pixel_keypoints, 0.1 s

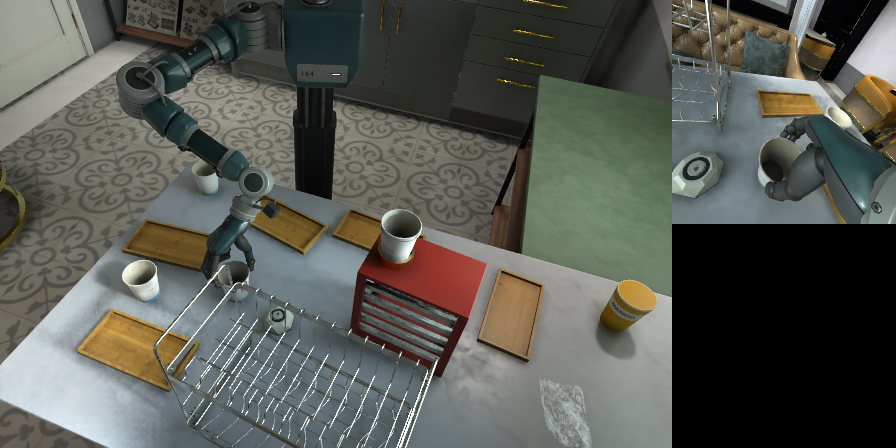R -238 115 1066, 9 86 50, -82 35 -45, 69, tips 15 5 124, 24 90 125, 6 88 125, -10 40 66, -21 39 59. Base. Camera 947, 5 -69 -73

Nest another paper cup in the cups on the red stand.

R386506499412563496382582503t500505500i499493500m500498500r500500497l500500497
